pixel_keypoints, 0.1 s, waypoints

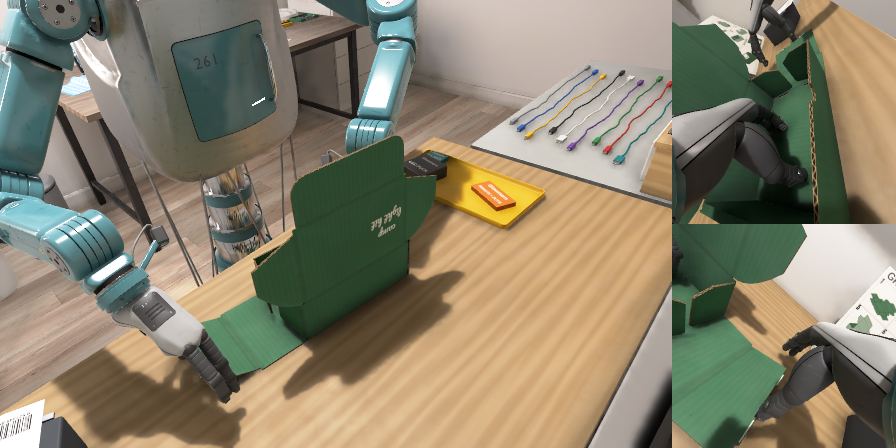R -177 195 598, 21 77 60, 75 26 -61, 93, tips 12 -8 124, 21 100 126, 4 101 125. L 20 78 765, 8 80 59, 37 -58 73, 65, tips 16 -7 124, 21 -87 125, 4 -87 125. Base. Camera 537, -8 -80 -60

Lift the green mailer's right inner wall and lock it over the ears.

R320603479358658490385729466t511504502i500500500m500500500 L505491519517554510504593526t503493500i500500500m501499501 B500500500
